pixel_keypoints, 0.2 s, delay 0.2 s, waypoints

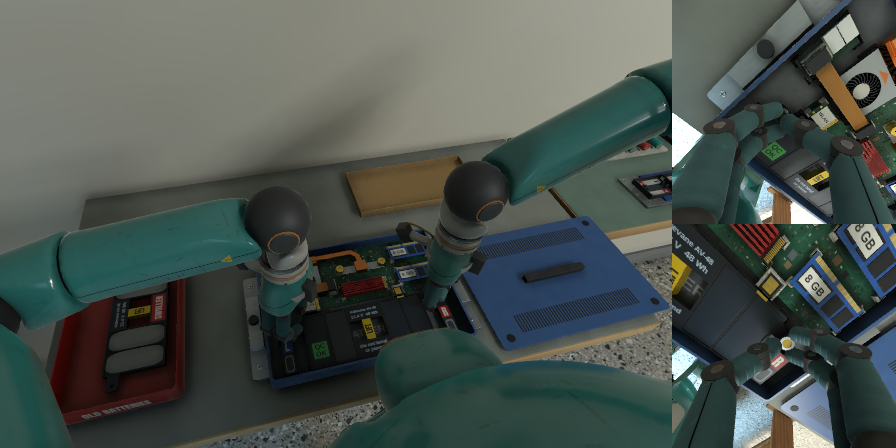R 158 117 634, -3 66 75, 48 -65 59, 4, tips 0 -11 145, 12 13 145, -12 8 145. L -65 148 594, -1 65 76, 49 -66 57, 0, tips 0 5 143, 12 -9 146, -12 -5 145. Base. Camera 592, 2 -65 -76

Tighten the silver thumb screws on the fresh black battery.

R612536501593610503597597498t500509496i500495498m500495498 L449581508458637506451653506t500497499i500506498m500501500 B499500500
